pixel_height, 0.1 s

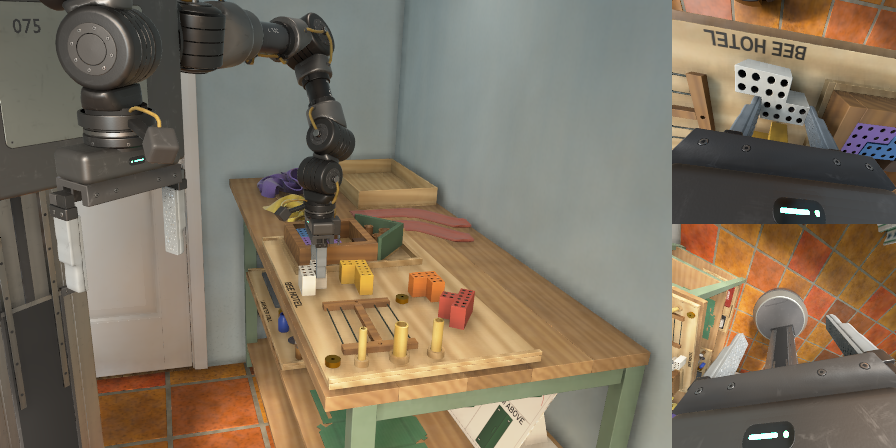R -203 246 580, 0 100 0, -56 0 -83, 110. L -22 536 1254, 0 100 0, -19 0 98, 58. Base. Camera 593, 1 33 94, 100 -3 0

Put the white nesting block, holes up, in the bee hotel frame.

R128258347 L317260069500500500490 B500500500
